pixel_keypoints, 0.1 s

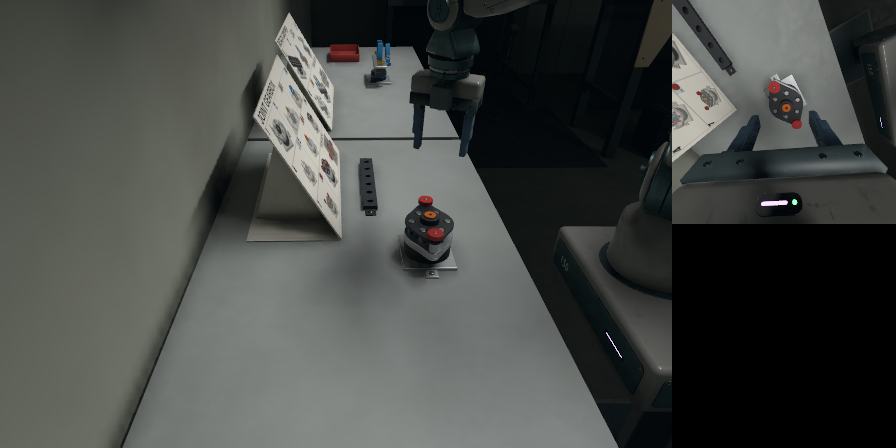R 183 -139 844, 1 84 54, 91 22 -36, 70. Camera 563, -1 -84 -55

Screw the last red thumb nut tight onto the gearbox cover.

done
